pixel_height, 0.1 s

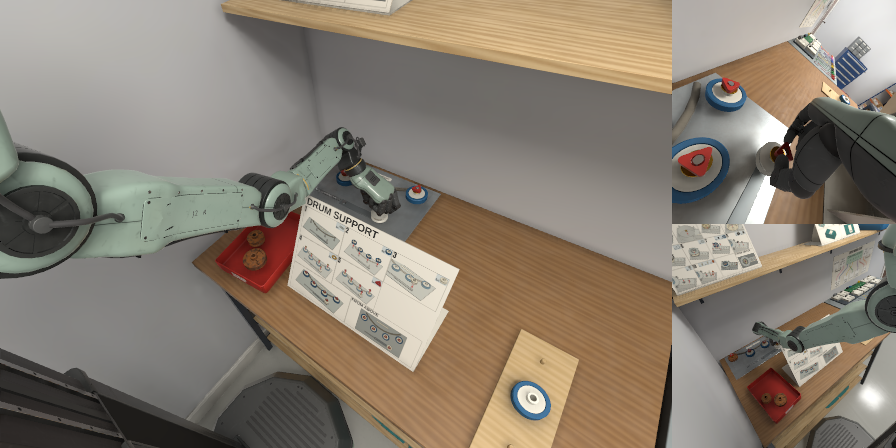R 59 788 722, 0 100 0, 81 0 -58, 12, tips 22 34 129, 23 77 131, 8 53 81, -13 50 72. Base. Camera 855, -8 76 65, 99 10 0

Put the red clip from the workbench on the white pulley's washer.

R379210061500500500497t500502499i501497499m500500500r500500500
